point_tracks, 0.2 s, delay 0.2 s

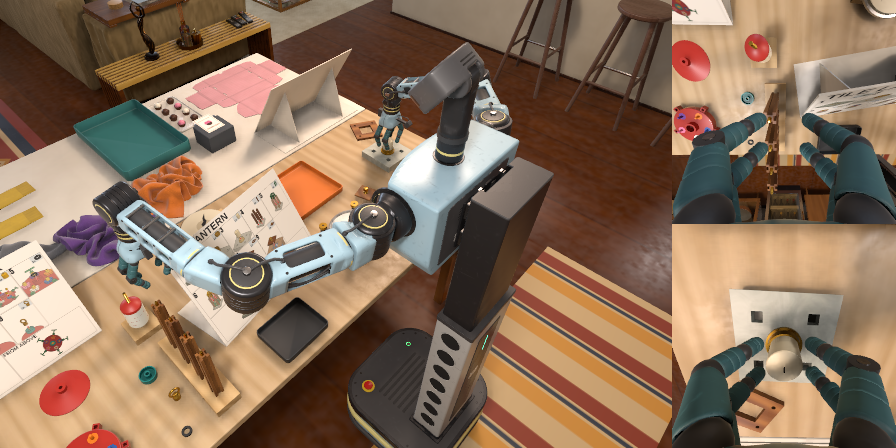R 198 -311 1789, 1 69 73, -67 54 -50, 42, tips 19 -28 131, 19 30 131, -19 32 131, -19 -29 131. L -422 111 1091, 2 68 73, 70 -53 48, 36, tips 19 26 131, 19 -26 131, -19 -26 131, -19 26 131. Base. Camera 1157, -1 -69 -72
0: (390.0, 113.0, 1.702)
1: (392.6, 136.6, 1.805)
2: (382.5, 144.0, 1.774)
3: (0.019, -0.028, 0.131)
4: (0.019, 0.030, 0.131)
5: (-0.019, 0.032, 0.131)
6: (-0.019, -0.029, 0.131)
10: (133.7, 236.6, 1.004)
11: (161.5, 264.3, 1.104)
12: (140.1, 278.5, 1.078)
13: (0.019, 0.026, 0.131)
14: (0.019, -0.026, 0.131)
15: (-0.019, -0.026, 0.131)
16: (-0.019, 0.026, 0.131)
base: (0.000, 0.000, 0.000)

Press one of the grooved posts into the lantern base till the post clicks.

0: (400.6, 110.1, 1.638)
1: (402.6, 134.8, 1.740)
2: (392.5, 142.3, 1.710)
4: (0.019, 0.029, 0.131)
5: (-0.019, 0.029, 0.131)
10: (130.0, 255.2, 1.022)
11: (157.0, 281.2, 1.123)
12: (135.7, 295.3, 1.096)
